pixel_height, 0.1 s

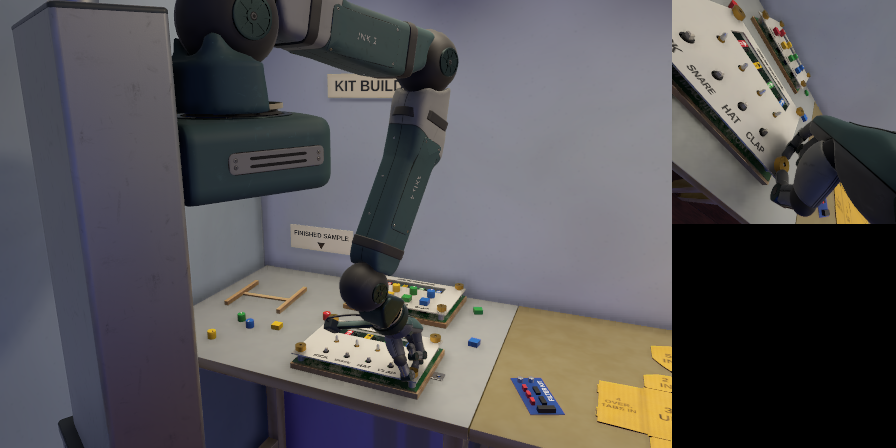R 134 515 867, 25 96 -13, 49 -1 87, 7, tips 13 31 108, 18 62 109, 6 44 63. Base. Camera 550, 0 26 97, 100 1 0

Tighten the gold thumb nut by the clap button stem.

R414376034506515509493t508525483i506474481m500500500 B500500500
